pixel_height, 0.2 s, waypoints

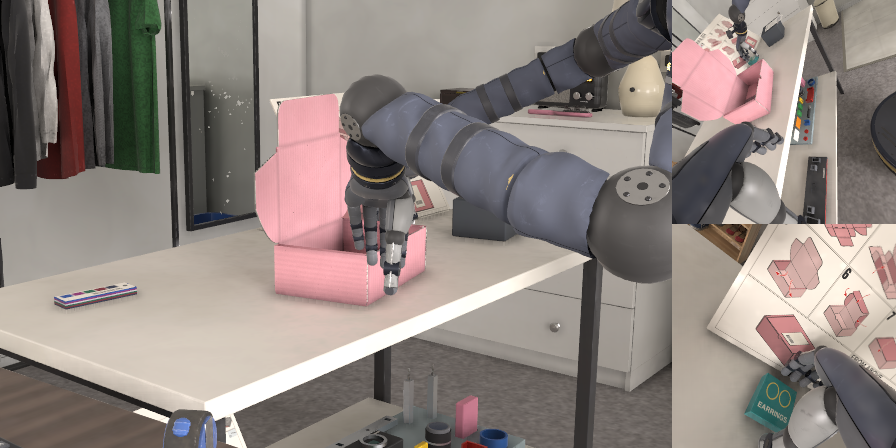R 112 383 1856, 0 100 0, -71 0 71, 75, tips 15 2 125, 21 92 126, 4 92 125, -13 91 122, -28 91 108. L 66 283 1087, 0 100 0, -10 0 -100, 96, tips 15 12 123, 21 -106 124, 4 -106 126, -13 -106 122, -28 -104 102. Base. Camera 413, 0 21 98, 100 0 0

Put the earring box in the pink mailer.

R393227016500500500495t500502500i500499500m500497500r500498500l500499500 L392270130t500500501i500500500m500500500r500500500l500500501 B500500500
